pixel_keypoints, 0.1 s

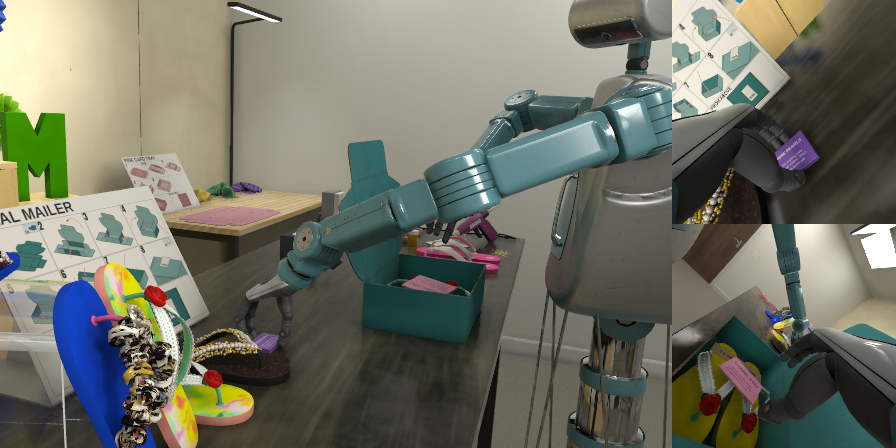R 240 22 1364, -34 94 -9, -45 -25 -86, 69, tips 15 5 124, 21 89 125, 4 89 125. L -130 212 1115, -5 98 19, 93 11 -34, 45, tips 15 -17 124, 21 -77 126, 4 -77 125. Base. Camera 1337, 4 -98 -19

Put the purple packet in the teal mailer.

R611426517601504522593492514t500499500i500501500m500501500 L432576500442672502418665498t501490499i500507499m500504499 B500500500
